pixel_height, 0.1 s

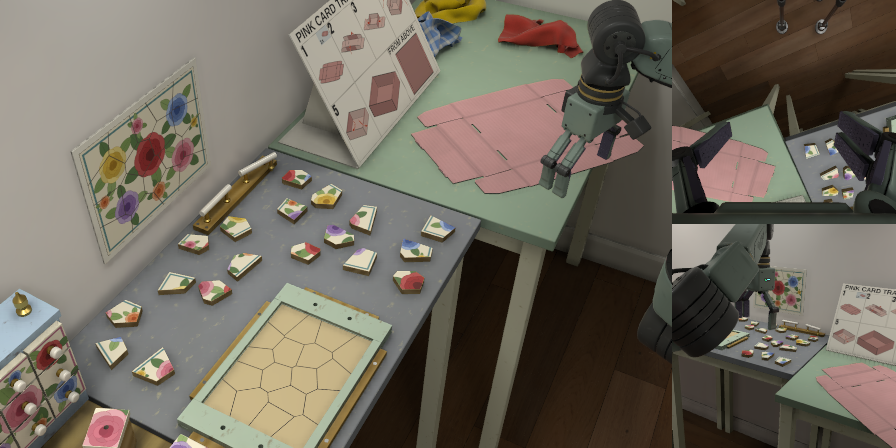R 379 768 959, 0 100 0, -76 0 -65, 120. Base. Camera 976, 0 67 74, 100 1 0

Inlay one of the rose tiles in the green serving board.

R576173207500500500500 B521511536
